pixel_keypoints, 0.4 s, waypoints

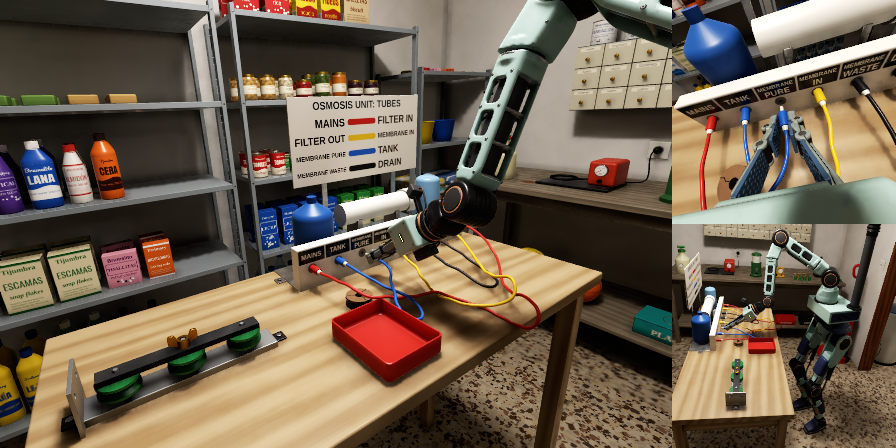R 96 72 806, -43 37 82, 82 -21 53, 14. Camera 379, -4 -95 -30

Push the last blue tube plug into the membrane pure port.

R565516521532544523538541513
